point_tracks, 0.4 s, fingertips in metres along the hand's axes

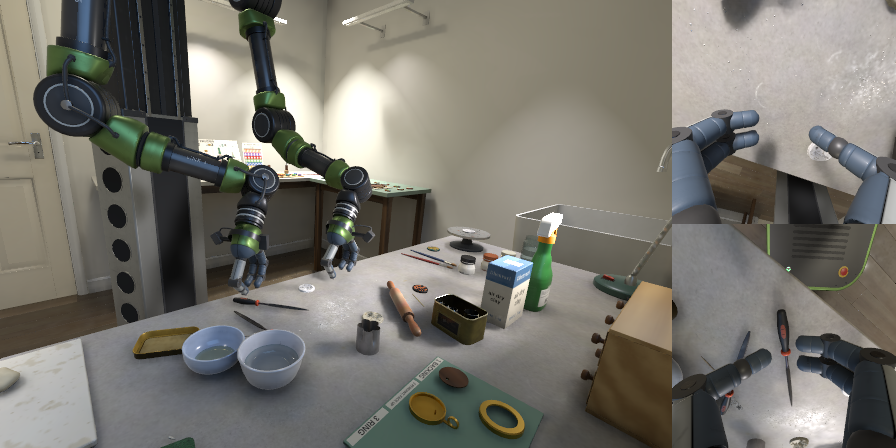R -193 147 692, -4 97 25, 17 -24 96, 24, tips 0 -21 129, 12 20 131, -12 20 131. L 8 129 807, -5 97 25, -50 19 -85, 49, tips 0 33 129, 12 -32 131, -12 -32 131. Base. Camera 360, 5 -97 -25
0: (246.3, 237.8, 0.662)
1: (243.4, 294.2, 0.672)
2: (252.0, 285.4, 0.713)
3 thumb: (0.000, -0.021, 0.129)
4 index: (0.012, 0.020, 0.131)
5 middle: (-0.012, 0.020, 0.131)
10: (340.4, 228.2, 0.777)
11: (331.3, 277.6, 0.778)
12: (344.3, 268.9, 0.836)
13 thumb: (0.000, 0.033, 0.129)
14 index: (0.012, -0.032, 0.131)
15 middle: (-0.012, -0.032, 0.131)
base: (0.000, 0.000, 0.000)

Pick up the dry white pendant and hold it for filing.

0: (246.3, 237.8, 0.662)
1: (243.3, 294.2, 0.671)
2: (252.0, 285.3, 0.713)
10: (312.3, 228.7, 0.758)
11: (302.7, 279.3, 0.759)
12: (318.5, 270.3, 0.816)
13 thumb: (0.000, 0.034, 0.129)
